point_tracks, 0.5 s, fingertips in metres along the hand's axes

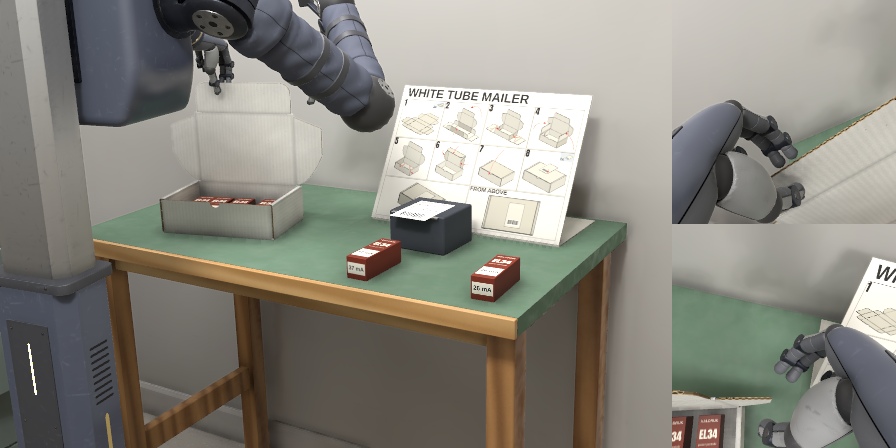R -28 -254 1916, -45 84 31, 65 7 75, 45, tips 15 16 125, 23 77 126, 6 76 126, -10 40 66, -21 40 59. L -246 -299 1984, 13 85 50, -32 52 -80, 22, tips 15 -28 125, 24 -65 125, 6 -65 126, -10 -40 66, -22 -39 60. Base. Camera 1355, -4 -96 -28
0: (347.8, 47.8, 1.879)
1: (311.0, 97.4, 1.892)
2: (332.0, 102.6, 1.941)
3 thumb: (0.015, 0.016, 0.125)
4 index: (0.023, 0.077, 0.126)
5 middle: (0.006, 0.076, 0.126)
6 ring: (-0.010, 0.040, 0.066)
7 little: (-0.021, 0.040, 0.059)
10: (208.9, 29.4, 1.924)
11: (215.9, 87.2, 1.968)
12: (224.0, 79.4, 2.001)
13 thumb: (0.015, -0.028, 0.125)
14 index: (0.024, -0.065, 0.125)
15 middle: (0.006, -0.065, 0.126)
16 ring: (-0.010, -0.040, 0.066)
17 little: (-0.022, -0.039, 0.060)
base: (0.000, 0.000, 0.000)

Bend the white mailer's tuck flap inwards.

0: (348.1, 47.8, 1.878)
1: (311.2, 97.4, 1.891)
2: (332.3, 102.5, 1.940)
7 little: (-0.022, 0.040, 0.059)
10: (208.7, 30.8, 1.923)
11: (215.7, 88.5, 1.967)
12: (223.9, 80.7, 2.000)
14 index: (0.024, -0.065, 0.126)
